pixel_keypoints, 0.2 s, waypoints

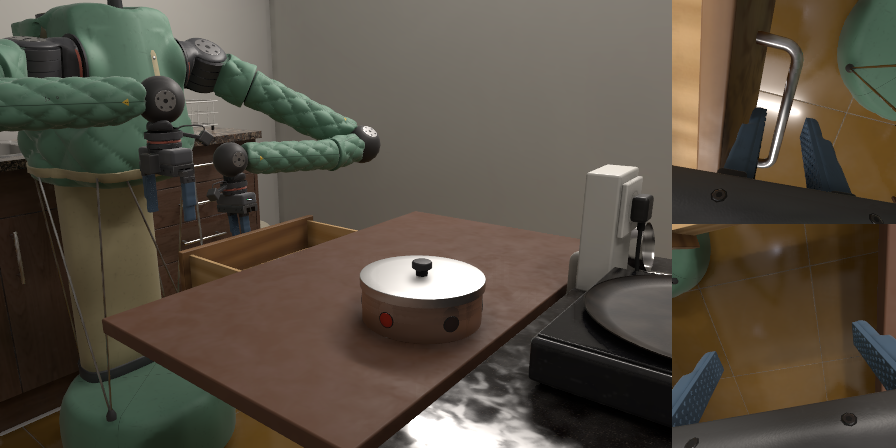R -321 -27 1096, 2 97 26, 77 15 -61, 110. L -249 39 1489, 10 98 19, -74 -5 67, 30. Base. Camera 1146, -2 -97 -26

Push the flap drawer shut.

R329385500 L399463507401529503413529503 B500500500
